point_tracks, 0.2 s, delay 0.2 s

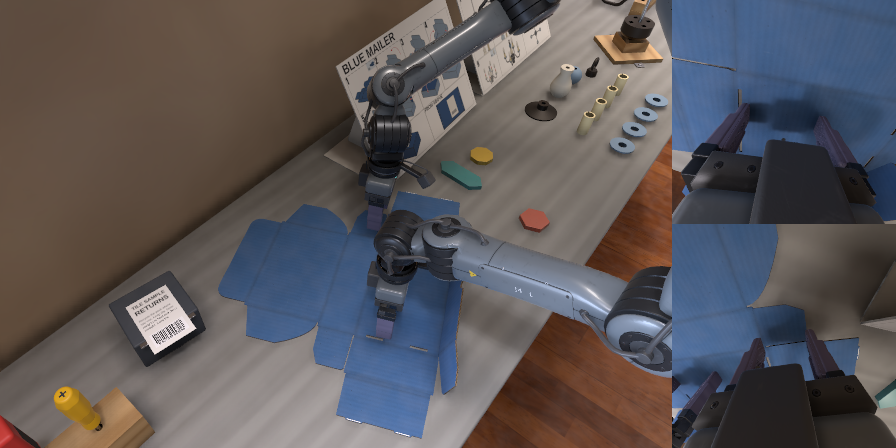R 89 -23 1079, -4 69 72, 28 -68 67, 60. L 102 158 950, 0 66 75, 28 -72 63, 94. Base. Camera 1625, -1 -66 -75
0: (382.9, 168.7, 0.993)
1: (372.5, 225.0, 1.052)
2: (381.1, 200.0, 1.106)
10: (395.0, 270.0, 0.859)
11: (395.3, 283.3, 0.986)
12: (382.6, 333.8, 0.914)
base: (0.000, 0.000, 0.000)

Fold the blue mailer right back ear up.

0: (378.7, 167.0, 1.014)
1: (370.2, 222.9, 1.072)
2: (378.6, 198.6, 1.126)
10: (398.4, 275.6, 0.866)
11: (398.5, 288.5, 0.992)
12: (386.1, 338.9, 0.920)
